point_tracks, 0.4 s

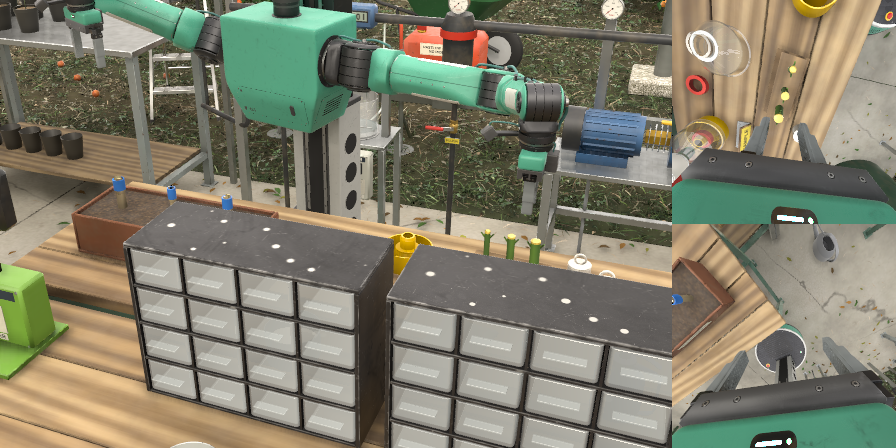R -613 -414 1963, 2 88 48, -66 -35 67, 110. L 383 -42 1562, 1 88 48, 35 -45 82, 42. Base. Camera 909, -2 -88 -47
0: (80.4, 7.9, 1.905)
1: (100.8, 62.1, 1.919)
2: (77.4, 51.1, 2.006)
10: (534.6, 145.5, 1.505)
11: (530.4, 195.0, 1.588)
12: (525.8, 208.4, 1.537)
base: (0.000, 0.000, 0.000)

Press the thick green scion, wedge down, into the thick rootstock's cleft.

0: (80.3, 7.9, 1.905)
1: (100.8, 62.1, 1.919)
2: (77.3, 51.2, 2.006)
10: (542.8, 165.0, 1.518)
11: (539.2, 213.4, 1.600)
12: (533.6, 227.0, 1.550)
